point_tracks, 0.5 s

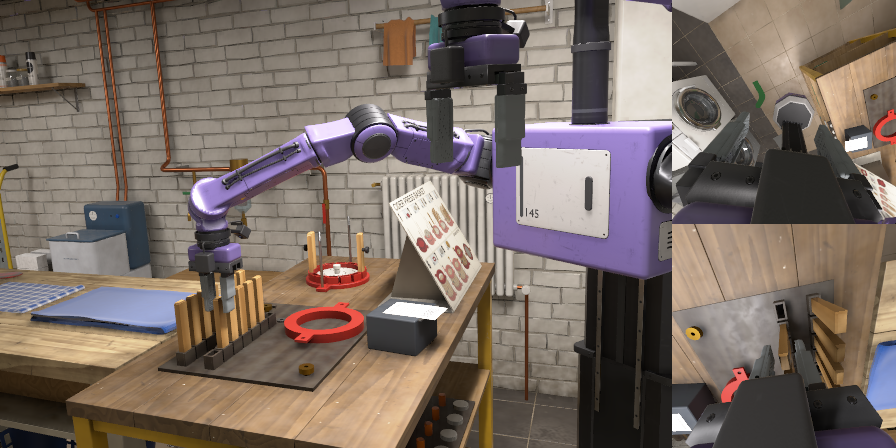R -233 161 1212, 6 98 19, -93 -2 38, 32. L 153 -78 676, 6 98 19, -52 -13 84, 94. Base. Camera 494, -6 -98 -19
0: (213.0, 245.2, 1.190)
1: (229.7, 304.6, 1.202)
2: (207.6, 302.8, 1.222)
10: (470.5, 41.2, 0.654)
11: (438.2, 151.2, 0.724)
12: (511.2, 154.6, 0.628)
base: (0.000, 0.000, 0.000)

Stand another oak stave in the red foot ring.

0: (213.1, 244.9, 1.190)
1: (223.0, 303.8, 1.208)
2: (214.4, 303.1, 1.216)
10: (470.5, 41.1, 0.654)
11: (438.2, 151.1, 0.724)
12: (511.2, 154.5, 0.628)
